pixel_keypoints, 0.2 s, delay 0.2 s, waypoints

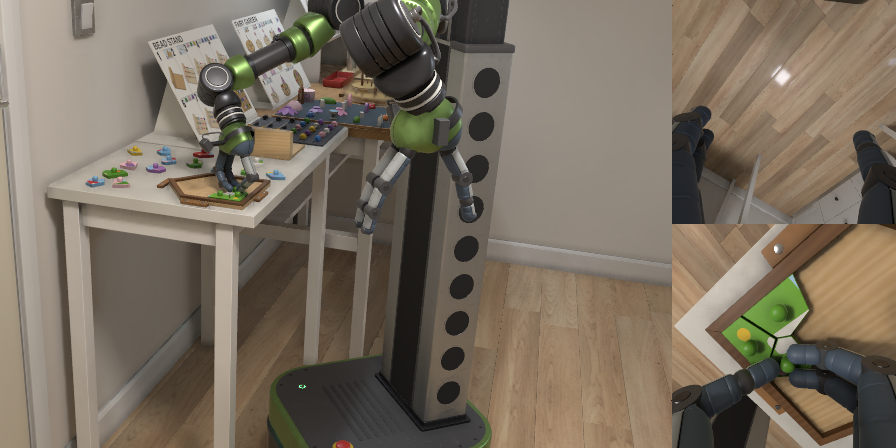R -215 -69 1787, -2 95 30, -69 -23 69, 6, tips 0 -13 129, 12 11 130, -12 11 130. L 104 -12 1044, -6 93 35, 92 -8 38, 126, tips 0 75 145, 12 -74 147, -12 -74 147. Base. Camera 589, 6 -93 -35

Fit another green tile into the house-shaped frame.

R400365499405449498397445500t500498501i500504501m500503501 L590347500630478500528492500 B500500500
